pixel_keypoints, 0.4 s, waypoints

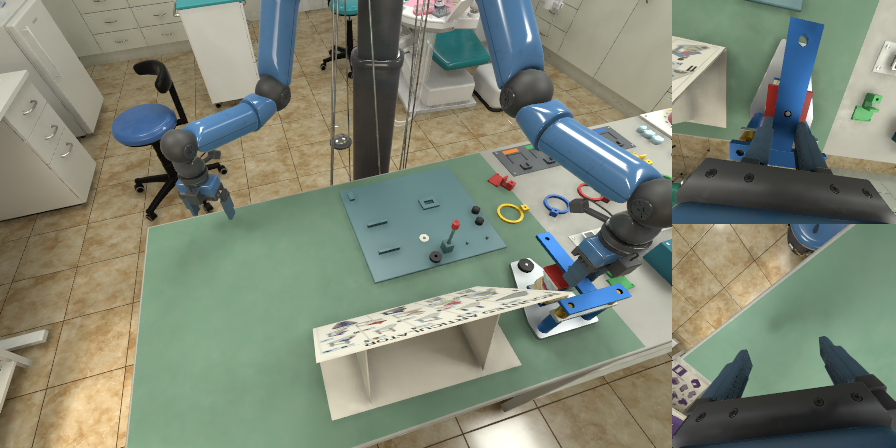R -338 -34 904, 4 62 79, 99 9 -13, 94. L 502 107 675, 4 62 78, 97 -22 12, 31. Base. Camera 761, -4 -62 -79

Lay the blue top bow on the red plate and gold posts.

R361433500 L775530509748575508730583509 B500500500
